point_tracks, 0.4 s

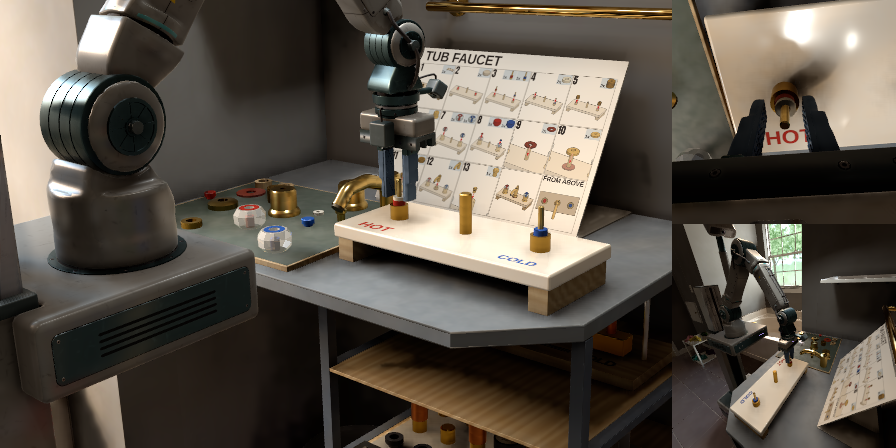R 96 -51 1471, 5 95 31, 72 18 -67, 32. Base. Camera 496, -4 -95 -30
0: (395.6, 112.0, 1.434)
1: (385.2, 186.9, 1.489)
2: (411.0, 192.3, 1.454)
base: (0.000, 0.000, 0.000)

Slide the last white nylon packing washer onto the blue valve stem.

0: (390.7, 89.3, 1.434)
1: (379.6, 165.0, 1.489)
2: (406.8, 170.1, 1.452)
